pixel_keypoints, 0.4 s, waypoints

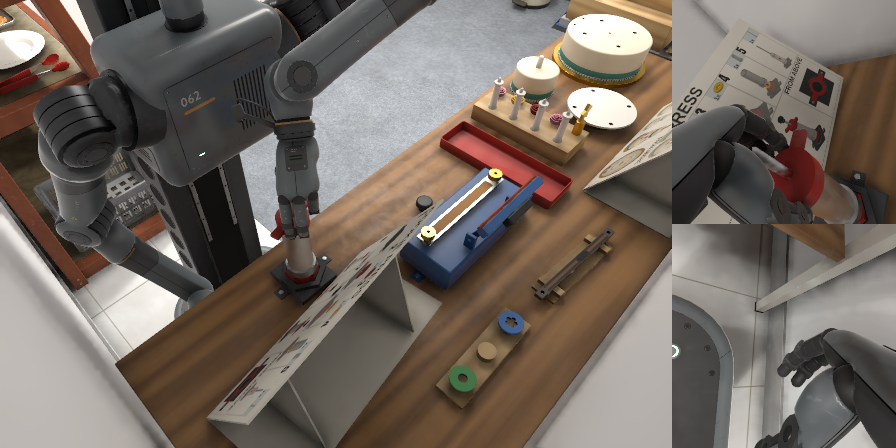R -344 363 1334, -27 29 92, 6 96 -28, 66, tips 16 5 124, 27 88 125, 6 88 125, -13 40 67. L -67 -12 845, 6 65 76, -9 -75 65, 48, tips 19 -13 124, 27 -80 125, 6 -75 124, -14 -43 56. Base. Camera 1621, -2 -64 -77

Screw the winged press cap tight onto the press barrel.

R374696500372673501372726499t500500500i500500500m500500500r500500500 L451411501461472495460507507t500461489i498521496m500517495r500500500
